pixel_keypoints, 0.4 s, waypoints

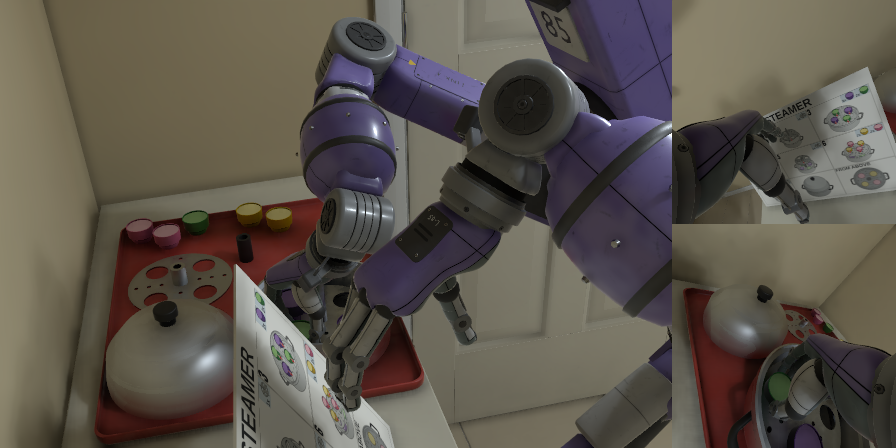R -50 140 1017, 7 86 51, -75 -29 60, 40, tips 15 19 124, 24 74 126, 6 73 126, -10 43 56. L 56 108 629, 7 86 51, 91 -26 31, 96, tips 15 12 123, 21 -106 124, 4 -106 125, -13 -107 122. Base. Camera 693, -7 -86 -51

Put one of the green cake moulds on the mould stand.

R451531496479659494443631499t500495500i500504500m500504500r500498500 L562509500i500499499 B500500500
